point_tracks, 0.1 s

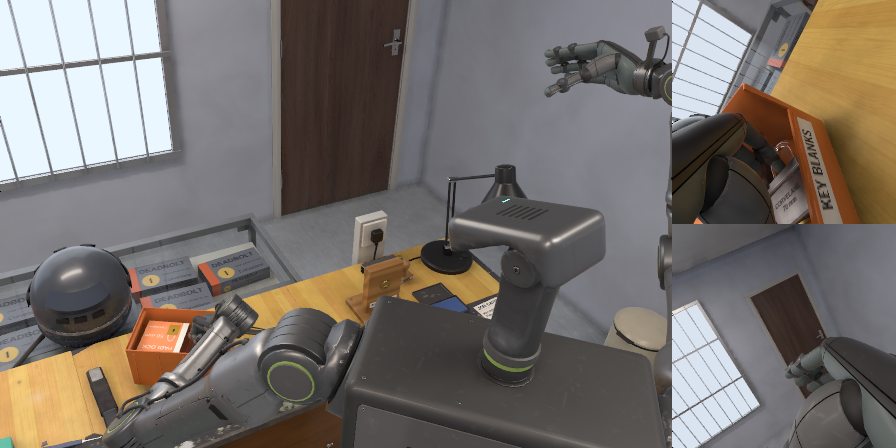R 418 -292 1162, -88 14 46, 26 -67 70, 114, tips 18 -13 147, 25 124 148, 5 125 149, -15 125 145, -33 123 122. L -320 337 1514, -38 85 37, 29 49 -83, 43, tips 18 -14 148, 18 -98 149, 8 -52 88, -12 -48 78, -25 -47 71. Camera 1195, 5 -82 -57
0: (620.0, 54.8, 1.107)
1: (551.5, 89.4, 1.115)
2: (552.1, 55.2, 1.209)
3: (0.018, -0.013, 0.147)
4: (0.025, 0.124, 0.148)
5: (0.005, 0.125, 0.149)
6: (-0.015, 0.125, 0.145)
7: (-0.033, 0.123, 0.122)
10: (222.6, 319.6, 1.470)
11: (209.0, 365.9, 1.488)
12: (206.2, 349.1, 1.540)
13: (0.018, -0.014, 0.148)
14: (0.018, -0.098, 0.149)
15: (0.008, -0.052, 0.088)
16: (-0.012, -0.048, 0.078)
17: (-0.025, -0.047, 0.071)

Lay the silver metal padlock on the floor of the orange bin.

0: (620.1, 54.8, 1.106)
1: (551.6, 89.4, 1.115)
2: (552.3, 55.1, 1.209)
10: (222.3, 307.5, 1.448)
11: (208.4, 354.7, 1.466)
12: (205.6, 338.1, 1.518)
14: (0.018, -0.097, 0.149)
